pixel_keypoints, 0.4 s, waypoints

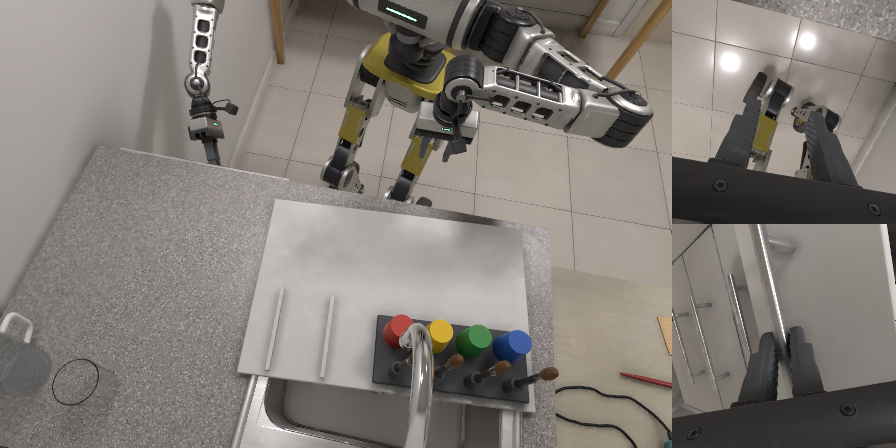R -317 -151 1143, 19 98 11, -9 13 -99, 12. L 209 -150 923, -3 46 89, -98 -19 7, 39. Base. Camera 1011, 3 -46 -89

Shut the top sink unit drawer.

R366363496376431481372430487 L611336500 B500500500
